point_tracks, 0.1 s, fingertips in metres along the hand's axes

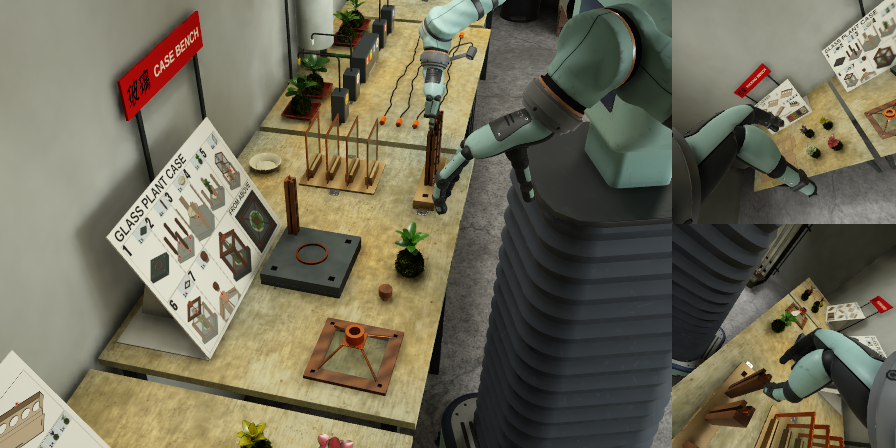R 219 -236 1625, 3 80 60, -27 58 -77, 21, tips 13 16 104, 13 62 105, 6 36 62. L 166 -30 803, 2 79 61, 100 -7 5, 81, tips 13 10 103, 18 -89 104, 3 -89 105. Base. Camera 1007, -2 -79 -61
0: (435.2, 69.0, 1.553)
1: (433.6, 114.2, 1.641)
2: (430.7, 122.7, 1.609)
3 thumb: (0.013, 0.016, 0.104)
4 index: (0.013, 0.062, 0.105)
5 middle: (0.006, 0.036, 0.062)
10: (496.1, 99.7, 0.730)
11: (528.5, 193.2, 0.806)
12: (439.4, 199.2, 0.801)
13 thumb: (0.013, 0.010, 0.103)
14 index: (0.018, -0.089, 0.104)
15 middle: (0.003, -0.089, 0.105)
base: (0.000, 0.000, 0.000)

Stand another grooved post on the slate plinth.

0: (435.0, 70.8, 1.555)
1: (433.5, 115.7, 1.642)
2: (430.6, 124.3, 1.612)
4 index: (0.013, 0.063, 0.105)
10: (496.4, 99.6, 0.730)
11: (528.7, 193.1, 0.806)
12: (439.7, 199.2, 0.801)
